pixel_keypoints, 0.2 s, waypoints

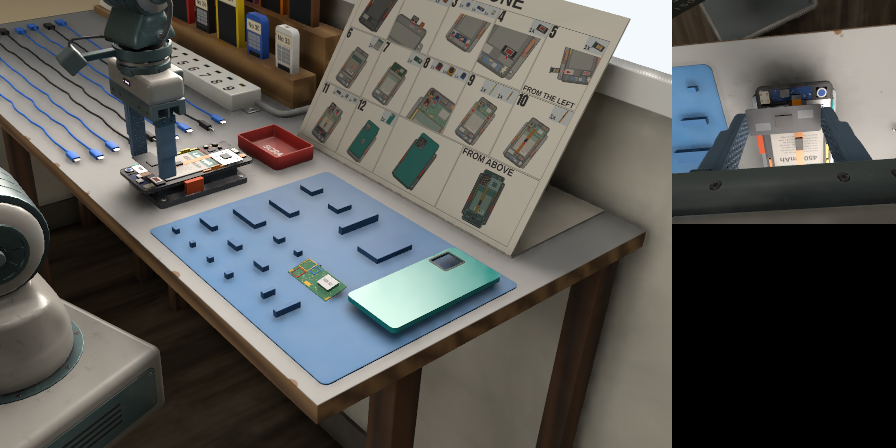R -235 -86 1028, -3 86 51, -62 -41 66, 67. Camera 509, 3 -86 -50

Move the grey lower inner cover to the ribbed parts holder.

R343264492364416495335384490
